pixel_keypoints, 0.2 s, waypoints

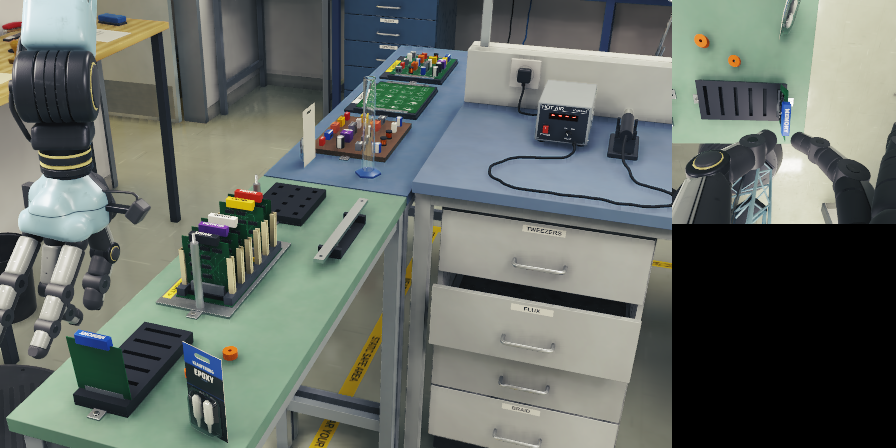R -321 99 1033, -2 92 40, -33 37 -87, 16, tips 0 -21 176, 30 122 159, 0 18 178, -30 125 157. Camera 1470, 0 -89 -46

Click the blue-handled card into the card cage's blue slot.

R238495503255616501240633504t500500500i500503498m500500499r500499501
